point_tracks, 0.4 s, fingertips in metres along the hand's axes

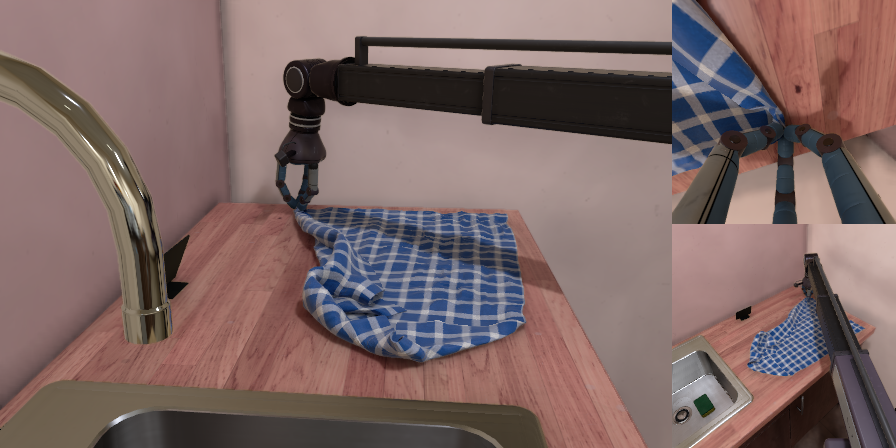R -75 -44 1290, -10 91 41, -60 -38 70, 1, tips 0 -10 147, 5 5 147, -6 6 147. Camera 369, -1 -95 -30
0: (302.2, 143.2, 1.241)
1: (300.5, 202.7, 1.282)
2: (294.6, 199.0, 1.297)
3 thumb: (0.000, -0.010, 0.147)
4 index: (0.005, 0.005, 0.147)
5 middle: (-0.006, 0.006, 0.147)

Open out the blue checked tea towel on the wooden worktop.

0: (302.2, 143.2, 1.241)
1: (307.2, 207.0, 1.266)
2: (288.1, 194.9, 1.313)
3 thumb: (0.000, -0.031, 0.146)
4 index: (0.029, 0.016, 0.147)
5 middle: (-0.027, 0.016, 0.146)
